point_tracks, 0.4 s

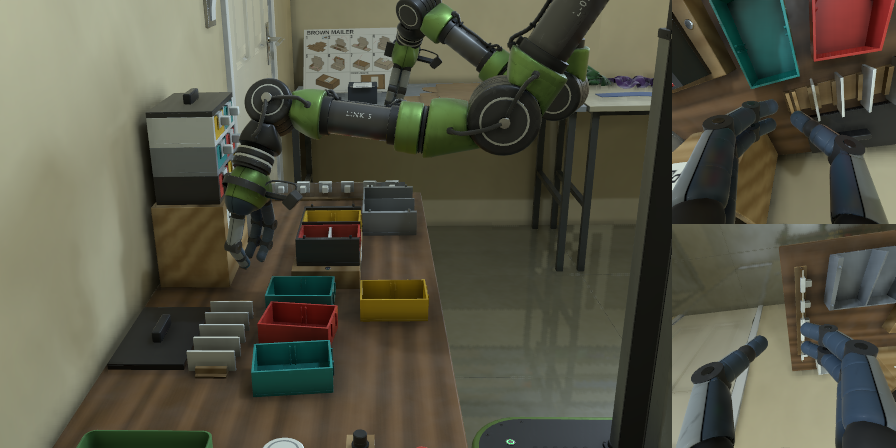R 131 -279 1674, -22 91 35, -7 34 -94, 36, tips 0 -27 145, 12 26 147, -12 26 147. L -137 50 1151, -4 88 47, -44 41 -80, 14, tips 0 16 145, 12 -15 146, -12 -16 146. Base. Camera 542, -3 -94 -35
0: (404.6, 50.7, 1.632)
1: (391.4, 100.0, 1.700)
2: (391.4, 104.5, 1.647)
3: (0.000, -0.027, 0.145)
4: (0.012, 0.026, 0.147)
5: (-0.012, 0.026, 0.147)
10: (247.7, 185.9, 1.095)
11: (243.2, 259.0, 1.138)
12: (254.6, 249.5, 1.165)
13: (0.000, 0.016, 0.145)
14: (0.012, -0.015, 0.146)
15: (-0.012, -0.016, 0.146)
base: (0.000, 0.000, 0.000)

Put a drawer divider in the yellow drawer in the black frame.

0: (404.6, 50.7, 1.632)
1: (391.4, 100.0, 1.700)
2: (391.5, 104.5, 1.648)
10: (230.5, 215.9, 1.080)
11: (226.2, 290.9, 1.116)
12: (230.4, 280.0, 1.147)
13: (0.000, 0.015, 0.145)
14: (0.012, -0.014, 0.146)
